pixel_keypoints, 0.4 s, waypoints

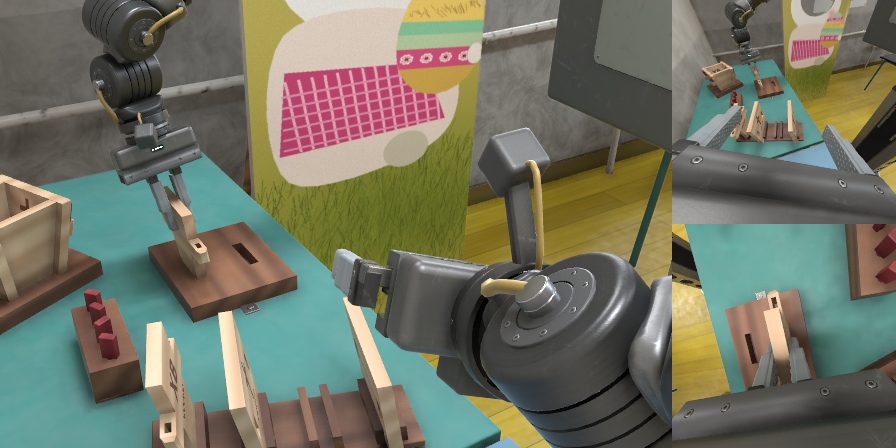R -222 -8 1059, 29 92 27, -85 38 -36, 15. L 64 38 506, -21 -10 97, 96 16 22, 110. Base. Camera 617, 0 -88 -48

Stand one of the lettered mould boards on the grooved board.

R315376502363484505329505499 L669642500 B500500500
